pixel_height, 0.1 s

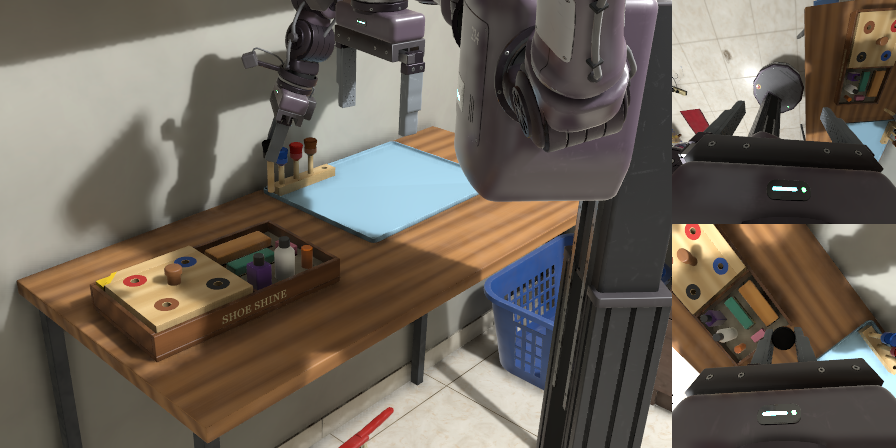R -110 542 1384, -33 94 -6, -16 0 99, 29. L 51 315 940, 0 100 0, -56 0 83, 110. Base. Camera 734, 0 44 90, 100 -1 0

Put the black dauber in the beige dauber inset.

R259162189500496500495 L375109418500500500500 B500500500
